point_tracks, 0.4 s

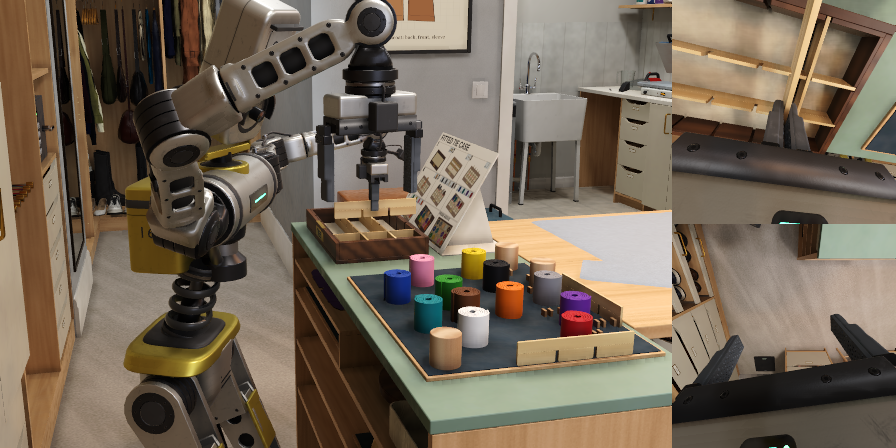R 44 -48 1051, 1 97 25, 90 -11 42, 110. L 101 -49 2161, 1 97 24, 22 23 -95, 4. Base. Camera 602, -1 -97 -24
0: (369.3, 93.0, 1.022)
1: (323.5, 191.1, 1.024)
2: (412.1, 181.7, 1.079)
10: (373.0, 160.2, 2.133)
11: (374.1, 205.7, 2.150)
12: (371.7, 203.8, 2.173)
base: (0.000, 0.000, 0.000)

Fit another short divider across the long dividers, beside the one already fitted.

10: (366.1, 165.7, 2.173)
11: (367.0, 210.1, 2.193)
12: (365.1, 208.5, 2.212)
